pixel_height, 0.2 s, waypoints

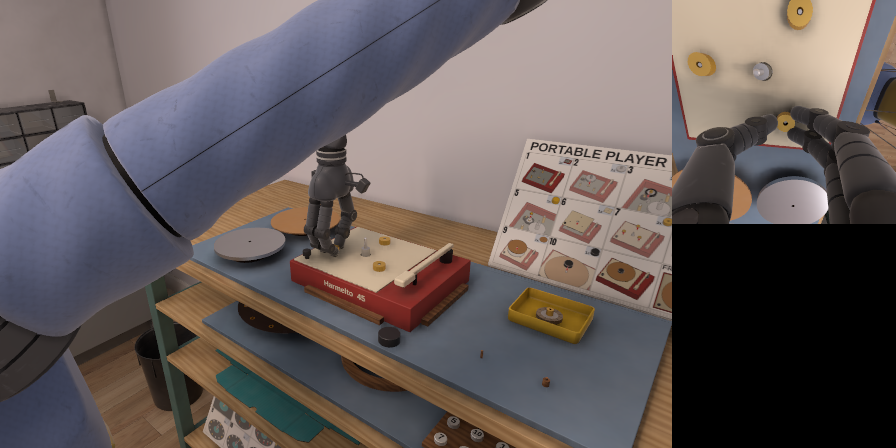R -19 419 897, -1 100 0, -61 -1 -79, 14, tips 0 -20 176, 15 18 177, -15 16 177. Base. Camera 506, -1 39 92, 100 3 0

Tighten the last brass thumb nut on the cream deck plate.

R333242088499549500486t500507497i500498499m500497499 B500500500
